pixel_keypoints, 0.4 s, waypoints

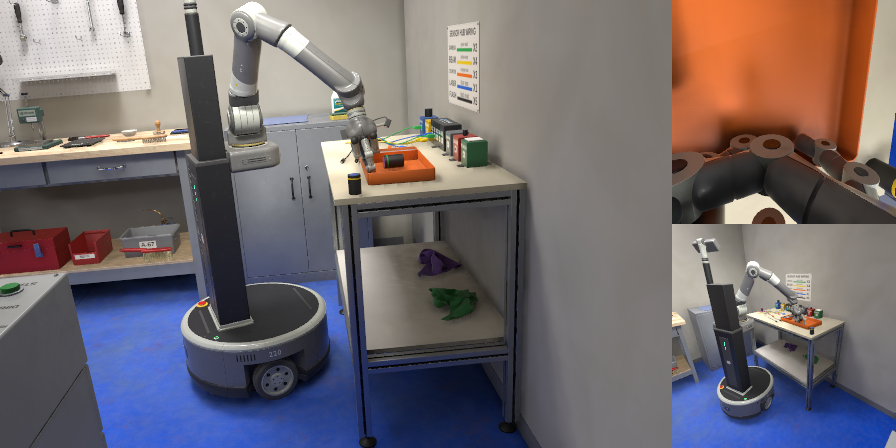R 114 -170 1810, 25 97 -1, -1 -1 -100, 16, tips 0 -17 164, 30 -53 61, 0 22 178, -30 -54 60. Base. Camera 1274, -8 -95 -30

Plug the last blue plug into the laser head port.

R512368499521422496522421502t500503494i500501500m500500500r500501500 B500500500
